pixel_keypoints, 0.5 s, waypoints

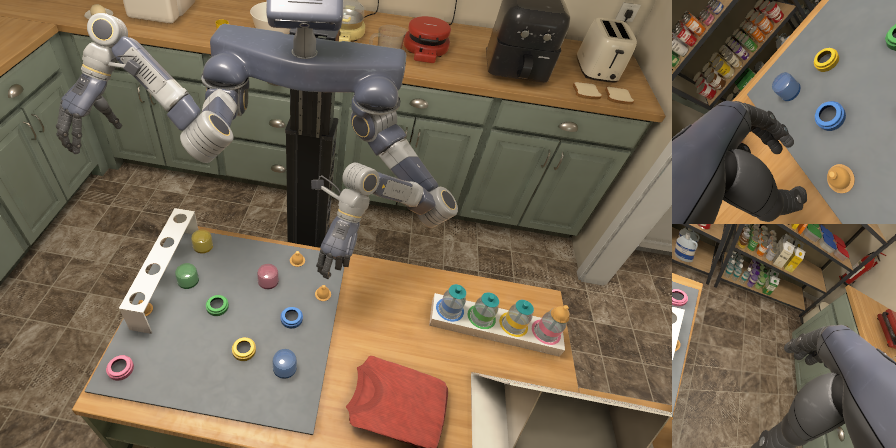R -559 -205 1109, -6 68 73, -57 58 -59, 96, tips 15 -12 123, 21 106 124, 4 106 125, -13 107 122, -28 104 102. L -14 101 1218, -6 68 73, 41 -65 64, 44, tips 15 -17 125, 24 -76 126, 7 -77 126, -10 -41 66, -21 -39 60. Base. Camera 1113, 7 -68 -73

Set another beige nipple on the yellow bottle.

R244300500 L490546559494575555481602554t500500500i500500500m500500500l500500500 B500500500
